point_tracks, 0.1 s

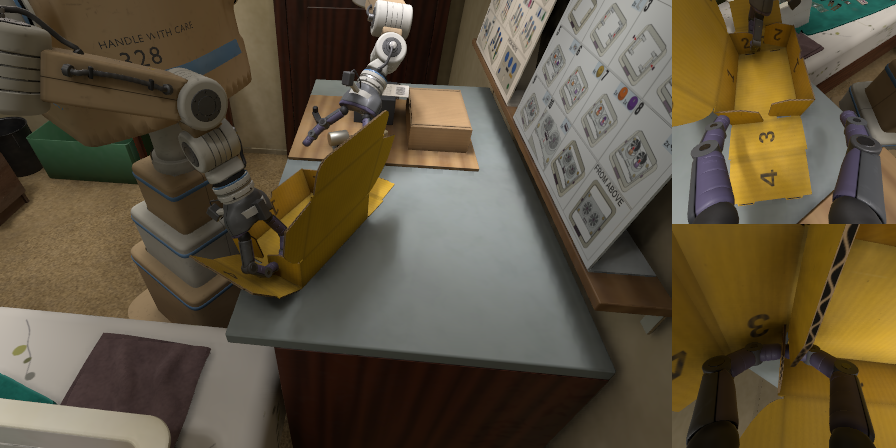R -97 77 679, 37 83 42, 47 -56 68, 0, tips 0 -9 129, 0 6 130. L -2 -152 821, -48 88 -5, -78 -39 49, 126, tips 0 75 146, 0 -74 147. Base. Camera 535, 1 -74 -67
0: (245.8, 208.9, 0.628)
1: (275.1, 271.3, 0.672)
2: (281.7, 263.9, 0.686)
3: (0.000, -0.009, 0.129)
4: (0.000, 0.006, 0.130)
10: (361.3, 100.2, 0.827)
11: (308.0, 139.9, 0.857)
12: (362.5, 161.2, 0.786)
13: (0.000, 0.075, 0.146)
14: (0.000, -0.074, 0.147)
base: (0.000, 0.000, 0.000)

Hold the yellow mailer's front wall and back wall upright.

0: (246.0, 210.5, 0.633)
1: (274.9, 272.4, 0.677)
2: (281.4, 265.0, 0.691)
3: (0.000, 0.004, 0.122)
4: (0.000, -0.017, 0.110)
10: (359.4, 107.1, 0.848)
11: (305.8, 144.7, 0.857)
12: (364.4, 164.3, 0.797)
13: (0.000, 0.074, 0.146)
14: (0.000, -0.073, 0.147)
